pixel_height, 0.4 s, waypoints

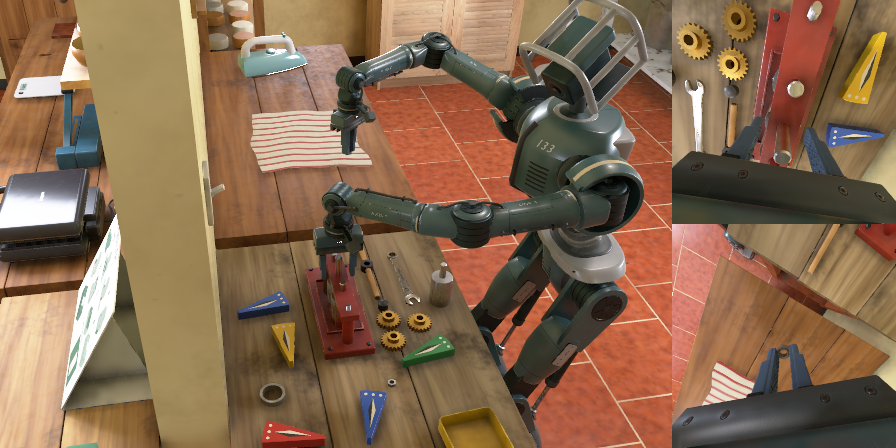R 44 1050 1831, 0 100 0, -61 0 -79, 16. L 14 1140 1396, 0 100 -1, -98 0 -18, 58. Base. Camera 1269, 0 58 81, 100 -1 0

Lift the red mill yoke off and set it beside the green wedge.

R348147219500500500484 L337274120500500501460 B500500500
